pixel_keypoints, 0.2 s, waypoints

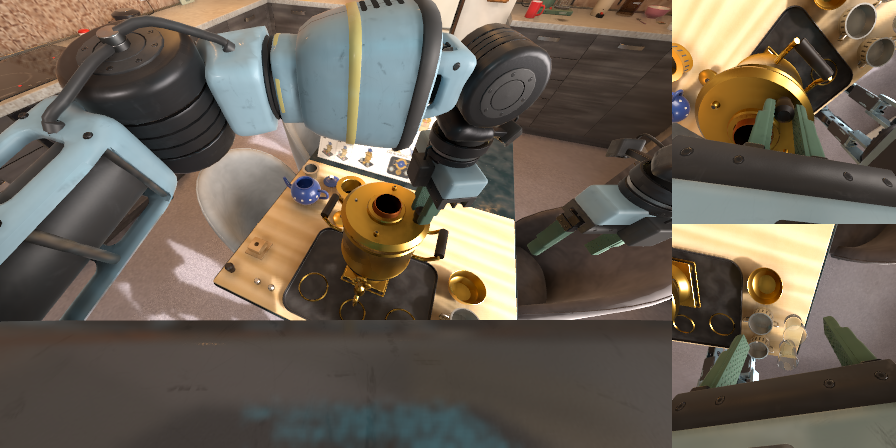R 383 37 371, 1 58 81, 100 0 0, 88. L 149 -23 389, -1 58 81, 11 81 -58, 22. Base. Head 0 54. Camera 1376, 0 -58 -81

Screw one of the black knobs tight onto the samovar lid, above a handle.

R810459498 L613396503582493508585470497 B500500500
